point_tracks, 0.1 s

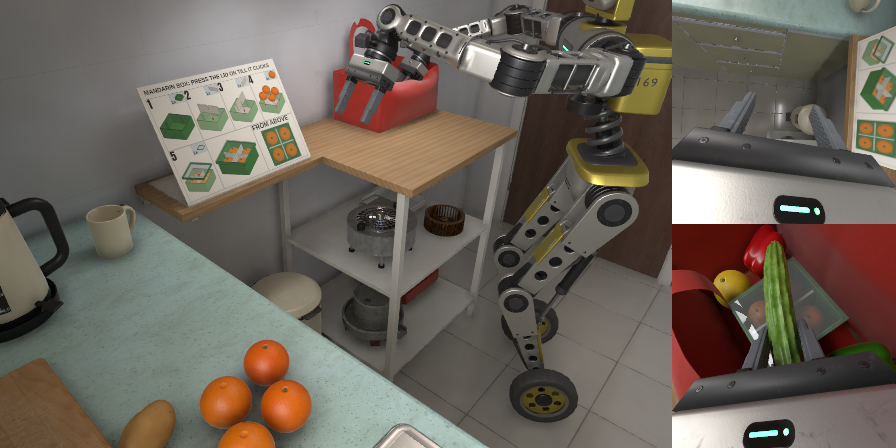R 213 -486 1795, -64 75 14, -38 -48 79, 37. L 37 -245 1095, -42 90 13, -64 -40 66, 75. Base. Camera 632, 0 -86 -51
0: (416.1, 62.3, 1.778)
1: (397.9, 90.8, 1.772)
2: (390.3, 86.7, 1.818)
10: (375.5, 60.9, 1.079)
11: (338.0, 106.8, 1.126)
12: (366.6, 117.7, 1.064)
base: (0.000, 0.000, 0.000)

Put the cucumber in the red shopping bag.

0: (416.4, 63.1, 1.780)
1: (398.9, 92.1, 1.769)
2: (389.7, 87.1, 1.824)
10: (375.6, 61.0, 1.079)
11: (338.1, 106.8, 1.126)
12: (366.7, 117.7, 1.063)
